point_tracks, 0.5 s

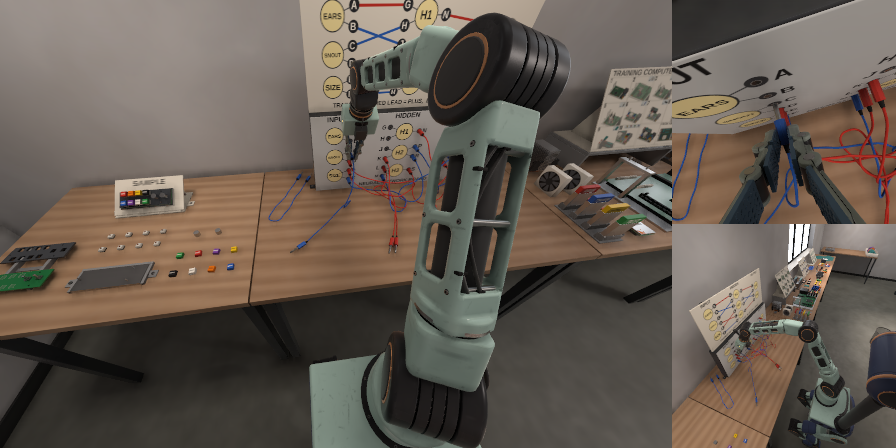R 57 -243 773, -5 33 94, 99 -8 8, 13. Base. Head -7 47. Camera 593, 0 -68 -74
0: (356.4, 127.0, 0.660)
1: (346.8, 152.9, 0.772)
2: (356.1, 152.4, 0.774)
base: (0.000, 0.000, 0.000)
head: (-0.127, 0.825)

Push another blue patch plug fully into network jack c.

0: (354.9, 124.2, 0.675)
1: (347.3, 149.2, 0.788)
2: (352.9, 148.9, 0.790)
head: (-0.127, 0.824)
